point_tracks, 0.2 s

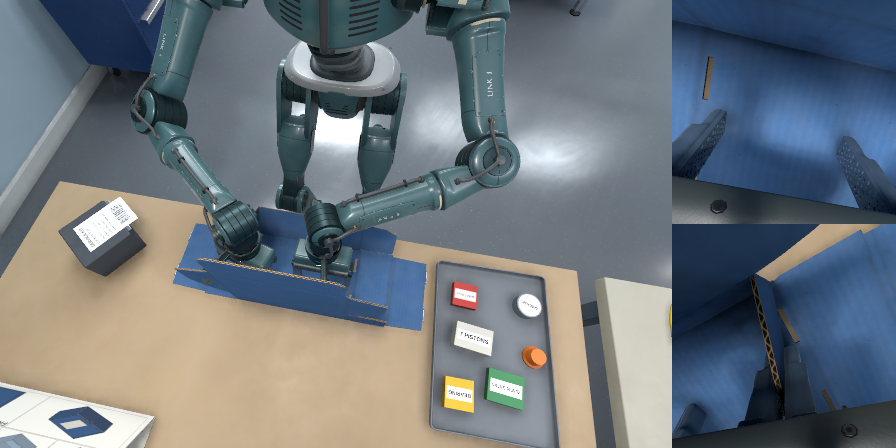R -185 106 754, -7 51 85, -90 -40 17, 4. L -31 125 756, -5 59 80, -98 -18 8, 96. Base. Camera 757, 1 -41 -91
0: (243.2, 245.9, 0.652)
1: (256.3, 272.7, 0.752)
2: (247.2, 268.2, 0.756)
10: (322.1, 250.5, 0.660)
11: (296.1, 274.0, 0.761)
12: (346.7, 283.9, 0.752)
base: (0.000, 0.000, 0.000)

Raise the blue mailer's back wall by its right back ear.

0: (244.9, 251.7, 0.671)
1: (258.3, 277.1, 0.771)
2: (248.9, 272.4, 0.776)
10: (323.1, 253.2, 0.674)
11: (297.8, 275.5, 0.776)
12: (347.4, 285.0, 0.767)
